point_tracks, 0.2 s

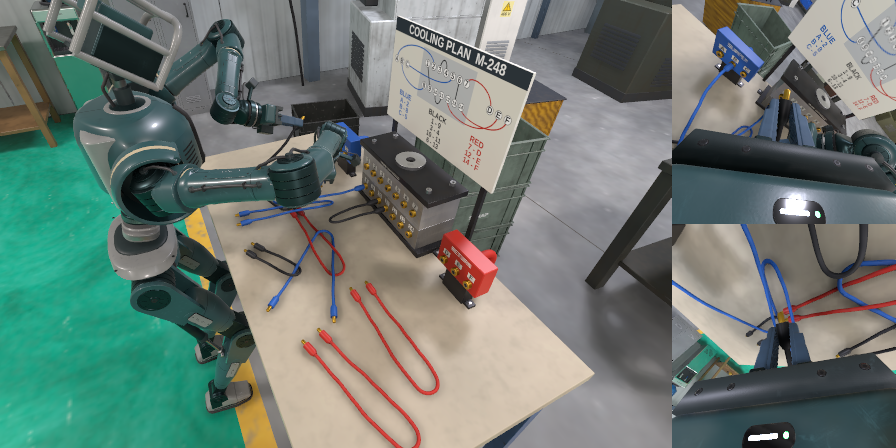R -59 -125 1120, -25 47 85, 19 88 -43, 16. L -114 -289 1065, 80 1 60, 59 12 -80, 16. Base. Camera 808, 1 -75 -67
0: (324.1, 156.7, 1.018)
1: (314.2, 176.5, 1.127)
2: (316.2, 186.6, 1.112)
10: (256.3, 114.2, 0.994)
11: (298.5, 121.2, 1.051)
12: (292.1, 122.5, 1.080)
base: (0.000, 0.000, 0.000)

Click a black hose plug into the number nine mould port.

0: (323.2, 156.5, 1.015)
1: (316.8, 179.5, 1.122)
2: (318.2, 185.0, 1.113)
10: (257.9, 114.8, 1.017)
11: (297.5, 124.6, 1.081)
12: (294.1, 125.0, 1.097)
